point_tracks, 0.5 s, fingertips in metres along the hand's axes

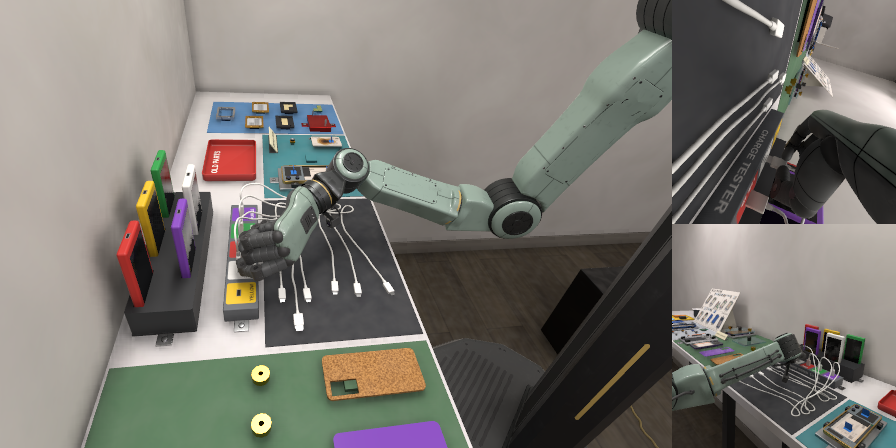R -174 57 673, -95 31 5, 15 60 -79, 2, tips 23 41 129, 25 70 131, 8 54 76, -14 52 67. Base. Camera 532, 9 -79 -61
0: (299.8, 234.9, 0.667)
1: (234.5, 251.8, 0.682)
2: (233.8, 260.4, 0.664)
3 thumb: (0.023, 0.041, 0.129)
4 index: (0.025, 0.070, 0.131)
5 middle: (0.008, 0.054, 0.076)
6 ring: (-0.014, 0.052, 0.067)
base: (0.000, 0.000, 0.000)

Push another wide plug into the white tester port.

0: (299.7, 236.7, 0.669)
1: (234.4, 253.6, 0.683)
2: (233.7, 261.2, 0.667)
3 thumb: (0.024, 0.046, 0.127)
4 index: (0.026, 0.064, 0.128)
